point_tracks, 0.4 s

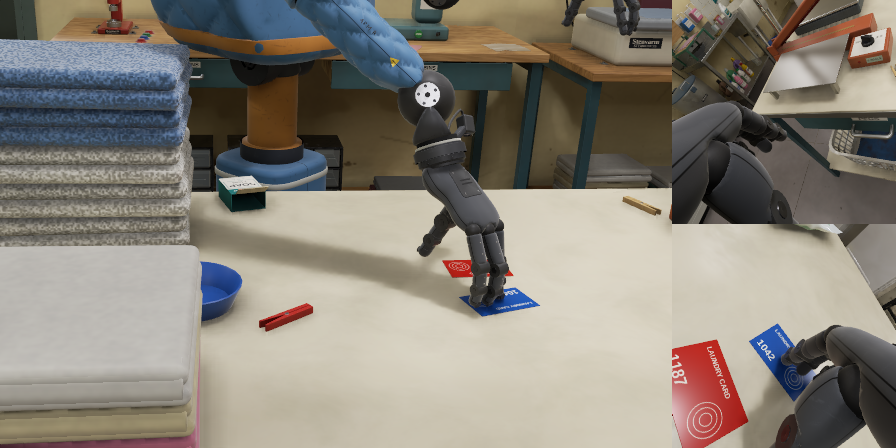R 158 58 1067, -18 88 44, 64 44 -63, 96, tips 17 -13 122, 29 106 123, 6 109 124, -18 107 121. L 506 -389 1609, -4 93 37, -80 -26 55, 96, tips 17 13 122, 29 -106 124, 6 -107 125, -18 -107 121. Camera 470, 4 -93 -37
0: (481.4, 183.7, 1.015)
1: (425.5, 247.2, 1.104)
2: (491.6, 290.1, 1.031)
3: (0.017, -0.013, 0.122)
4: (0.029, 0.106, 0.123)
5: (0.006, 0.109, 0.124)
6: (-0.018, 0.107, 0.121)
10: (605.9, -41.9, 1.564)
11: (567.3, 19.1, 1.641)
12: (625.2, 26.6, 1.578)
13: (0.017, 0.013, 0.122)
14: (0.029, -0.106, 0.124)
15: (0.006, -0.107, 0.125)
16: (-0.018, -0.107, 0.121)

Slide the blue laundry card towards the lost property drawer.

0: (478.4, 145.3, 1.004)
1: (422.0, 211.9, 1.093)
2: (488.3, 253.3, 1.021)
5: (0.006, 0.107, 0.124)
10: (605.9, -41.8, 1.564)
11: (567.4, 19.2, 1.641)
12: (625.3, 26.6, 1.577)
